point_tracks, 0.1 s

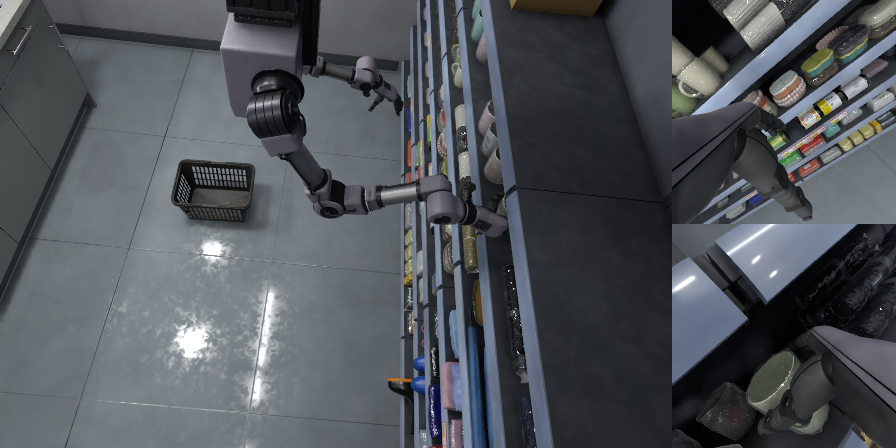R 493 -41 1298, 75 -35 56, 60 72 -35, 88, tips 15 -5 124, 25 98 125, 5 96 126, -15 96 122, -37 90 109. L 202 -471 1942, -8 48 87, -99 -9 -4, 96, tips 15 12 123, 26 -105 124, 5 -106 125, -16 -106 122, -40 -102 103. Base. Camera 2431, 8 -48 -87
0: (487.9, 223.4, 1.231)
1: (498.6, 194.6, 1.317)
2: (526.9, 222.3, 1.279)
3: (0.015, -0.005, 0.124)
4: (0.025, 0.098, 0.125)
5: (0.005, 0.096, 0.126)
6: (-0.015, 0.096, 0.122)
7: (-0.037, 0.090, 0.109)
10: (388.8, 88.3, 1.838)
11: (369.8, 108.1, 1.940)
12: (397.5, 111.0, 1.944)
13: (0.015, 0.012, 0.123)
14: (0.026, -0.105, 0.124)
15: (0.005, -0.106, 0.125)
16: (-0.016, -0.106, 0.122)
17: (-0.040, -0.102, 0.103)
base: (0.000, 0.000, 0.000)

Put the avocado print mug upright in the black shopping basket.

0: (492.0, 218.6, 1.215)
1: (498.0, 192.8, 1.314)
2: (528.6, 222.6, 1.273)
3: (0.016, -0.009, 0.124)
4: (0.026, 0.102, 0.125)
5: (0.005, 0.103, 0.126)
6: (-0.016, 0.102, 0.122)
7: (-0.039, 0.097, 0.106)
10: (388.8, 88.2, 1.837)
11: (369.8, 108.0, 1.940)
12: (397.5, 110.9, 1.944)
